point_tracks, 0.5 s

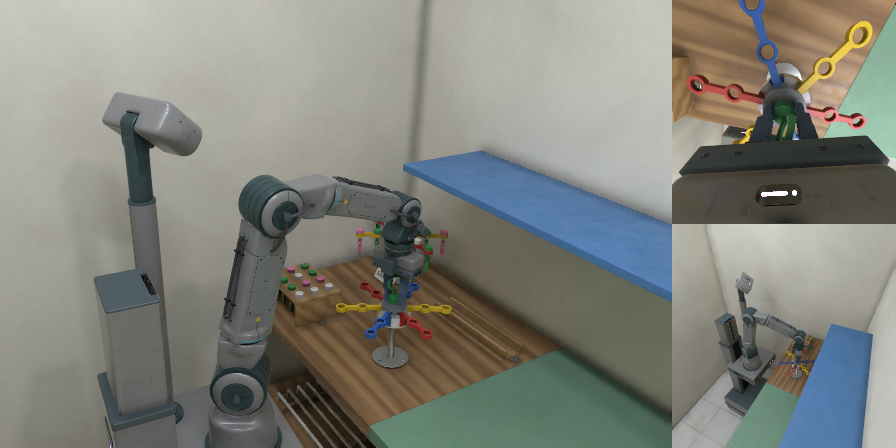R 139 171 1511, -3 91 40, 77 28 -57, 29. Base. Camera 934, 3 -91 -40
0: (397.4, 250.0, 1.462)
1: (385.6, 292.2, 1.525)
2: (402.7, 299.3, 1.497)
base: (0.000, 0.000, 0.000)

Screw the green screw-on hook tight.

0: (397.6, 250.2, 1.461)
1: (381.1, 290.5, 1.532)
2: (407.6, 301.5, 1.488)
